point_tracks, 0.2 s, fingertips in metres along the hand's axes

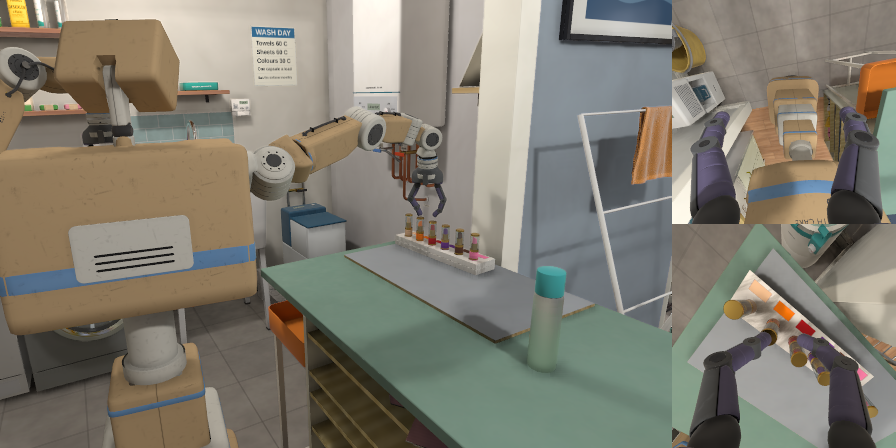R 282 -38 1444, 8 90 42, 94 8 -34, 30, tips 0 -23 146, 0 23 147. L -604 -115 1245, 2 96 27, 93 -12 34, 126, tips 0 75 146, 0 -74 147. Base. Camera 501, -2 -96 -27
0: (426.4, 174.0, 1.393)
1: (418.3, 210.3, 1.452)
2: (434.5, 211.4, 1.435)
3 thumb: (0.000, -0.023, 0.146)
4 index: (0.000, 0.023, 0.147)
10: (101.0, 134.2, 1.213)
11: (137.7, 177.6, 1.270)
12: (77.4, 182.3, 1.221)
13 thumb: (0.000, 0.075, 0.146)
14 index: (0.000, -0.074, 0.147)
base: (0.000, 0.000, 0.000)

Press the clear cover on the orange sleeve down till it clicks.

0: (427.4, 176.6, 1.394)
1: (419.2, 212.7, 1.453)
2: (435.5, 213.8, 1.436)
10: (100.7, 134.2, 1.212)
11: (137.4, 177.6, 1.270)
12: (77.1, 182.3, 1.221)
